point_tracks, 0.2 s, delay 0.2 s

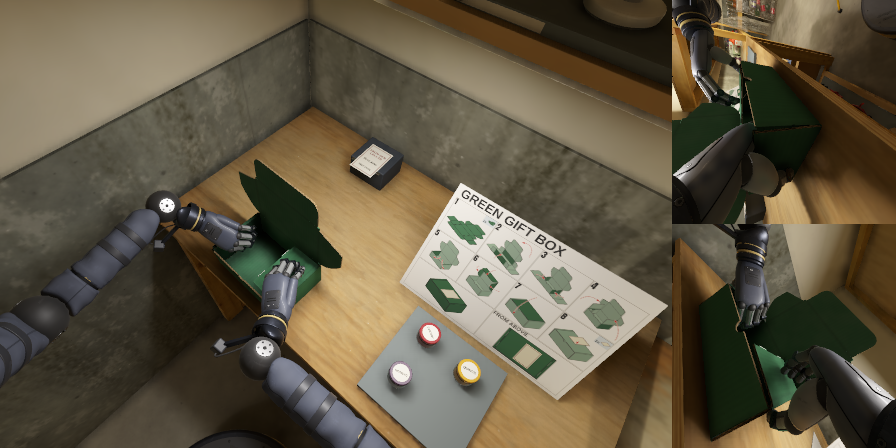R -108 143 848, 28 3 96, -14 -99 7, 56, tips 14 12 124, 20 82 125, 4 84 125, -13 83 122, -26 82 111. L -243 36 978, 39 0 92, -73 -60 32, 4, tips 14 -38 123, 21 -57 124, 4 -57 124, -12 -57 121, -27 -59 109. Base. Camera 1714, 3 -56 -83
0: (264.0, 292.7, 0.733)
1: (290.4, 301.3, 0.845)
2: (286.2, 268.5, 0.851)
3: (0.014, 0.012, 0.124)
4: (0.020, 0.082, 0.125)
5: (0.004, 0.084, 0.125)
6: (-0.013, 0.083, 0.122)
7: (-0.026, 0.082, 0.111)
10: (211.9, 238.3, 0.867)
11: (240.6, 233.9, 0.981)
12: (246.5, 239.4, 0.974)
13: (0.014, -0.038, 0.123)
14: (0.021, -0.057, 0.124)
15: (0.004, -0.057, 0.124)
16: (-0.012, -0.057, 0.121)
17: (-0.027, -0.059, 0.109)
base: (0.000, 0.000, 0.000)

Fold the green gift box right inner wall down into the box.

0: (269.4, 283.7, 0.760)
1: (295.9, 286.5, 0.870)
2: (290.3, 276.9, 0.877)
3: (0.017, 0.045, 0.118)
4: (0.020, 0.062, 0.123)
5: (0.004, 0.071, 0.124)
6: (-0.013, 0.074, 0.122)
7: (-0.027, 0.075, 0.109)
10: (213.5, 241.2, 0.877)
11: (242.6, 236.6, 0.990)
12: (247.5, 241.3, 0.983)
13: (0.018, -0.064, 0.111)
14: (0.020, -0.045, 0.119)
15: (0.004, -0.052, 0.122)
16: (-0.012, -0.057, 0.120)
17: (-0.027, -0.060, 0.109)
